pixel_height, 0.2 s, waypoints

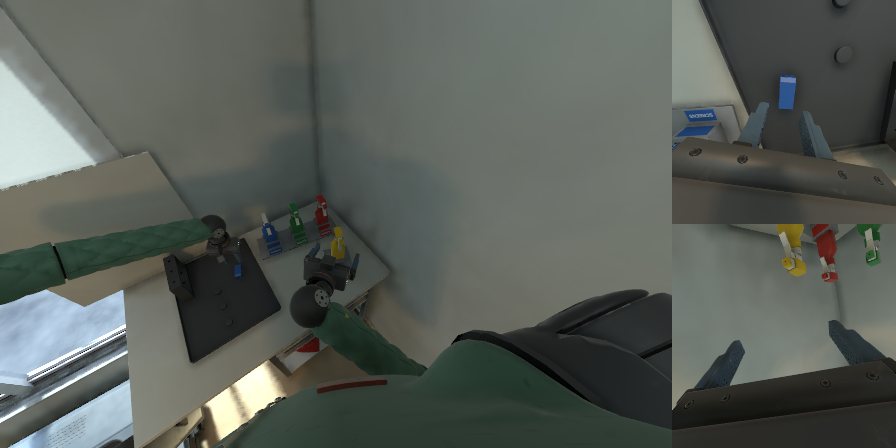R 5 552 372, 28 36 89, -95 0 30, 110. L -423 796 499, 0 100 0, -99 0 -14, 41. Base. Camera 901, 0 75 66, 100 0 0

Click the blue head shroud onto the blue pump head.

R336252348 L233264076500483500500 B500500500
